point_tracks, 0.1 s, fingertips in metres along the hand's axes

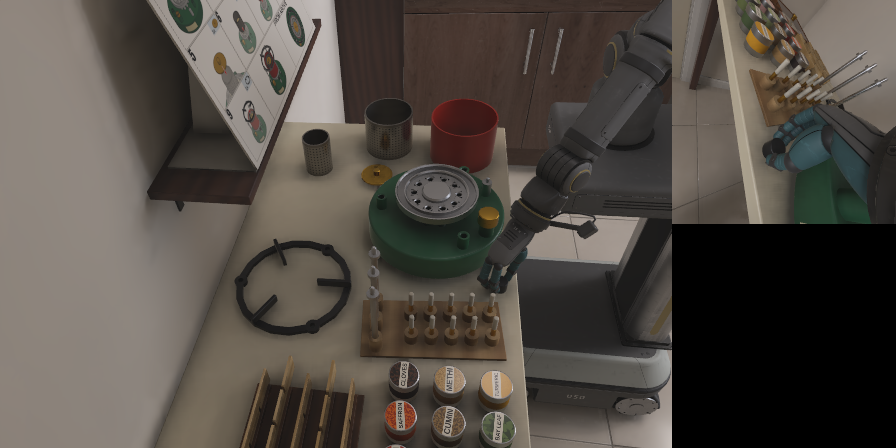R 284 98 928, 8 69 72, -86 42 -31, 20, tips 12 22 105, 20 55 106, 6 55 106. Base. Camera 775, -9 -69 -71
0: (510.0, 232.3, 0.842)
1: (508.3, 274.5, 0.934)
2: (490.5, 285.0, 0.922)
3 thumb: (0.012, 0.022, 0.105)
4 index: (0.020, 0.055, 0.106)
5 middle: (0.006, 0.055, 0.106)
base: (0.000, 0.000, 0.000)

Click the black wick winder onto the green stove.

0: (510.6, 231.4, 0.841)
1: (505.0, 275.9, 0.930)
2: (494.8, 282.0, 0.923)
3 thumb: (0.014, 0.038, 0.100)
4 index: (0.019, 0.047, 0.103)
5 middle: (0.005, 0.048, 0.102)
